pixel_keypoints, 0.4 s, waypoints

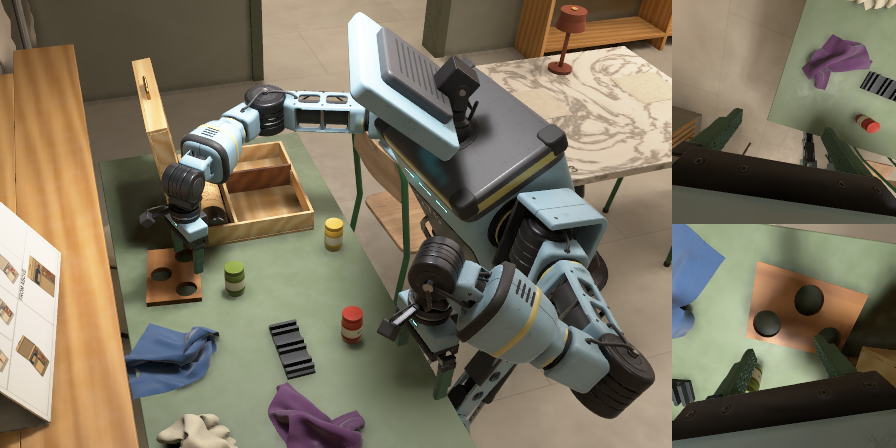R -335 75 1673, -7 78 62, -62 -52 58, 80. L 136 225 1184, -4 78 62, -43 -58 70, 110. Base. Camera 1192, 3 -78 -62

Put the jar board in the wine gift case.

R355480508359567499346522511 L592629500 B500500500
